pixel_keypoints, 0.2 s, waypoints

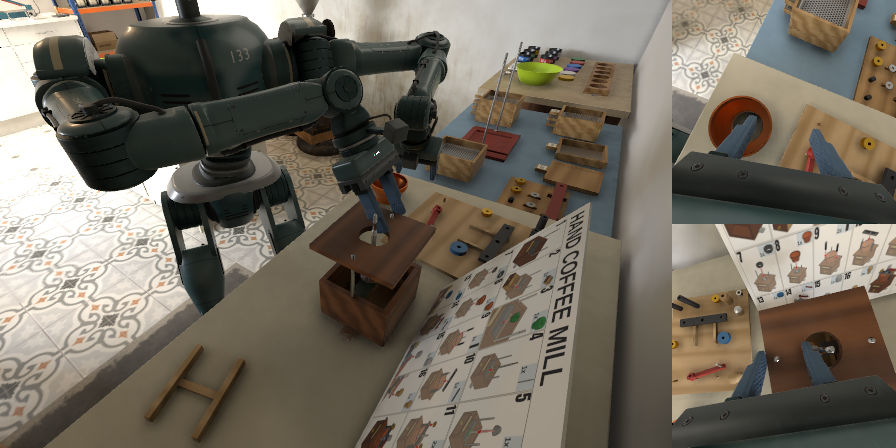R 89 -12 557, 42 85 31, -57 51 -64, 49. L 197 -131 836, 23 40 89, 90 27 -35, 74. Base. Camera 512, -2 -79 -62

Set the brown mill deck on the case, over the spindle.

R523391507560478501543504512 L577375500 B500500500
